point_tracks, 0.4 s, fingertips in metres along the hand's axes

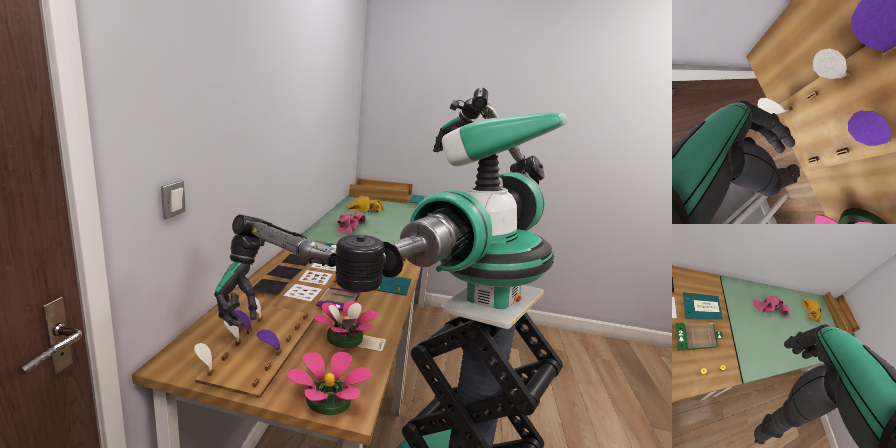R 414 -271 1647, -6 95 30, -53 -28 80, 96, tips 15 -12 123, 21 106 124, 4 106 125, -13 107 122, -28 104 102. L -220 227 1076, 42 90 -11, 90 -43 -9, 21, tips 15 -28 124, 24 -64 125, 7 -65 125, -10 -40 66, -21 -39 59. Base. Camera 695, 5 -95 -30
0: (450.8, 117.1, 1.611)
1: (458.2, 152.6, 1.601)
2: (435.4, 147.9, 1.694)
3 thumb: (0.015, -0.012, 0.123)
4 index: (0.021, 0.106, 0.124)
5 middle: (0.004, 0.106, 0.125)
6 ring: (-0.013, 0.107, 0.122)
7 little: (-0.028, 0.104, 0.102)
10: (224.8, 271.5, 1.089)
11: (251.6, 313.2, 1.074)
12: (236.7, 320.2, 1.078)
13 thumb: (0.015, -0.028, 0.124)
14 index: (0.024, -0.064, 0.125)
15 middle: (0.007, -0.065, 0.125)
16 ring: (-0.010, -0.040, 0.066)
17 little: (-0.021, -0.039, 0.059)
base: (0.000, 0.000, 0.000)

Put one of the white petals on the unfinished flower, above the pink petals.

0: (451.0, 117.1, 1.612)
1: (458.4, 152.6, 1.601)
2: (435.6, 147.9, 1.694)
10: (211.7, 254.6, 1.181)
11: (229.5, 296.6, 1.164)
12: (215.5, 300.5, 1.173)
13 thumb: (0.015, -0.029, 0.124)
